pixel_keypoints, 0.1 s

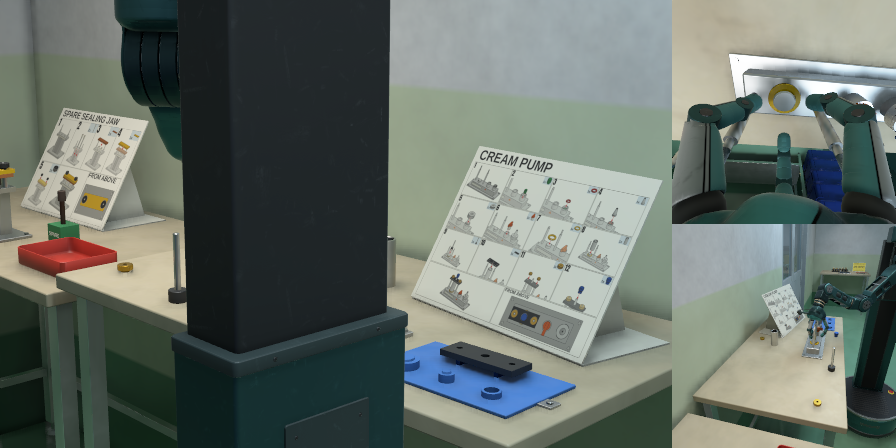R -84 51 1821, 0 98 22, 32 21 -92, 59, tips 0 -38 152, 33 19 152, -33 19 152. Base. Camera 1397, 0 -98 -22

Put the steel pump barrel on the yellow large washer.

R450410496443506497457522495t500500500i501500500m499500500 B500500500
